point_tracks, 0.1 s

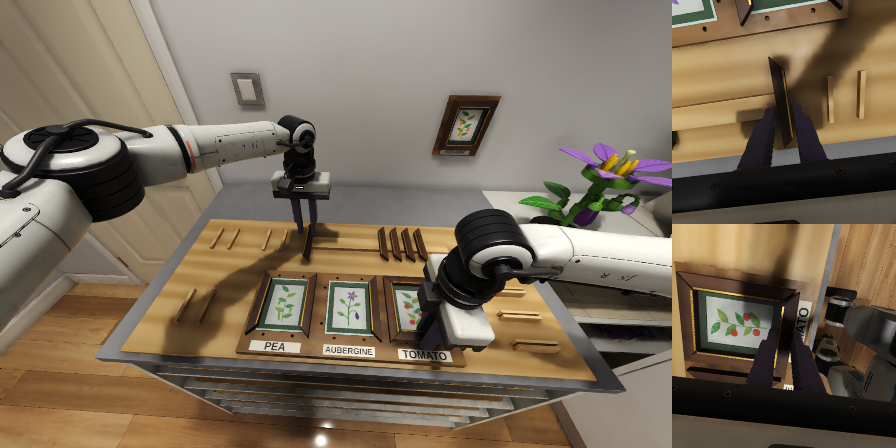R 171 211 424, 0 73 68, -5 68 -73, 19. L -79 13 615, 0 73 68, -100 -4 4, 25. Base. Head 3 43. Camera 501, 0 -73 -68
0: (446.7, 303.7, 0.342)
1: (422.8, 324.2, 0.438)
2: (427.7, 345.7, 0.410)
10: (302.0, 191.8, 0.533)
11: (298.3, 227.5, 0.616)
12: (314.5, 228.1, 0.615)
base: (0.000, 0.000, 0.000)
head: (0.044, 0.751)

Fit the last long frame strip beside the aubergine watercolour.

0: (445.0, 306.2, 0.347)
1: (422.3, 328.4, 0.439)
2: (425.7, 343.6, 0.419)
10: (303.0, 196.1, 0.543)
11: (299.2, 230.7, 0.626)
12: (315.1, 231.3, 0.624)
